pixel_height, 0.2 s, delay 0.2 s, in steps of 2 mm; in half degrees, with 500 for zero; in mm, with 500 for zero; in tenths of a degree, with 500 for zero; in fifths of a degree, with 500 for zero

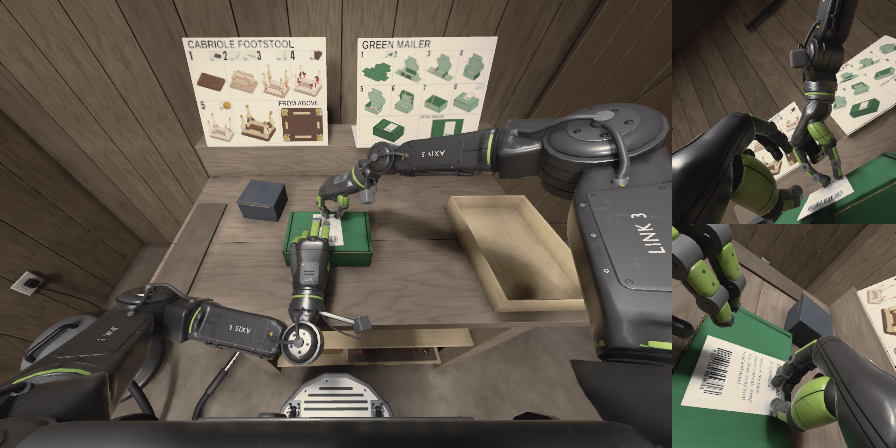R -11 455 435, -7 100 2, -96 -7 26, 10, tips 13 34 124, 24 59 126, 6 60 125, -10 40 66, -22 39 59. L -32 409 320, 4 41 91, -2 91 -41, 38, tips 15 -20 124, 24 -73 125, 6 -73 125, -10 -41 66, -22 -39 60. Base. Head 0 49. Camera 1403, 0 75 66, 100 0 0

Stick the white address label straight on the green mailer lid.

R332216470500500500513t498487502i500500500r500501500l500500500 L309231501474495499488t500494500i500506500m500506500r500500500l500500500 B500500500 E500499
